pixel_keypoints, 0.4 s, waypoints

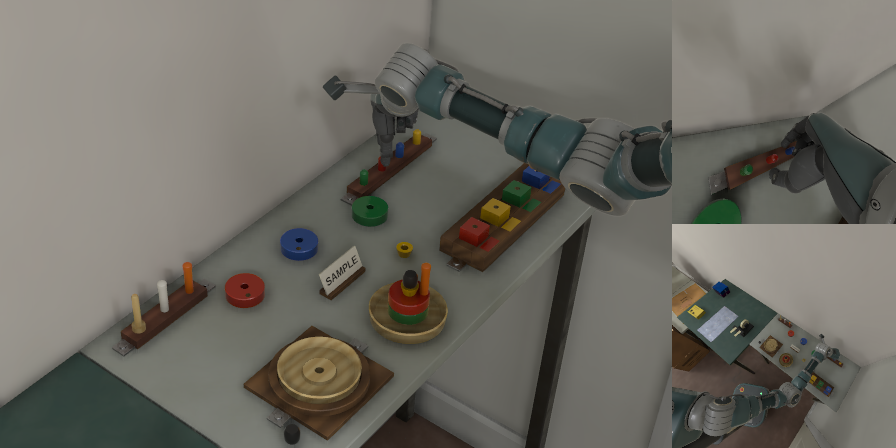R 75 -121 1766, -1 77 64, -8 -63 77, 22, tips 15 21 125, 15 73 126, 7 44 74, -10 40 66, -22 39 60. Base. Camera 1077, 2 -78 -63

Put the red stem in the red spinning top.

R549305508547409510545392505t500510499i500491499m500500500r500500498l501501499
